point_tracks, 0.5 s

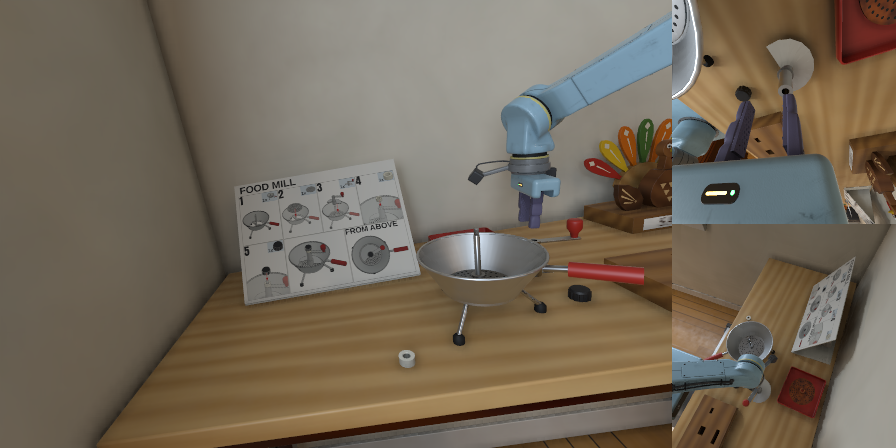R 380 -16 611, 11 95 28, 15 -30 94, 35. Camera 338, -17 -95 -26
0: (528.2, 154.1, 0.577)
1: (530.2, 218.7, 0.585)
2: (518.2, 211.3, 0.637)

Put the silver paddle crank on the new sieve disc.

0: (530.3, 163.6, 0.594)
1: (535.5, 226.0, 0.602)
2: (524.1, 218.0, 0.653)
